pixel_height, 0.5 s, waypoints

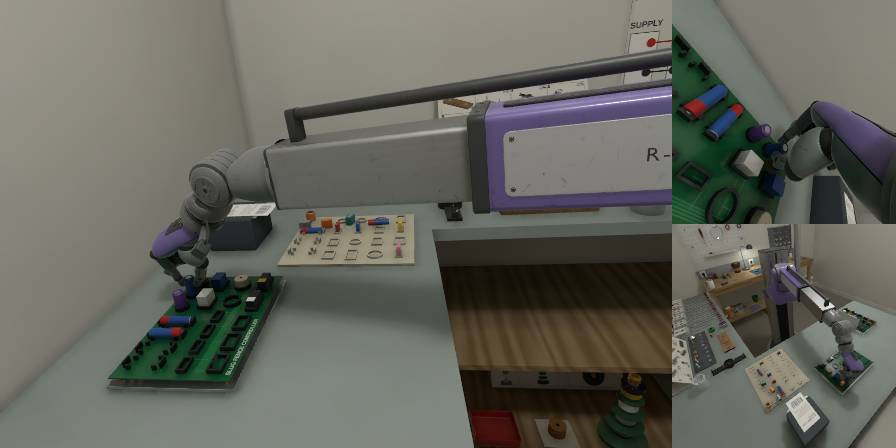R -284 325 609, 0 94 33, -99 -5 14, 0, tips 16 36 121, 17 63 122, 7 33 70, -8 29 64, -17 31 56. Base. Camera 376, -4 38 93, 99 10 0

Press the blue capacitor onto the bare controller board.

R191285038500500500501t505526487i504471489m500500501r500500499l501500502 B500500500
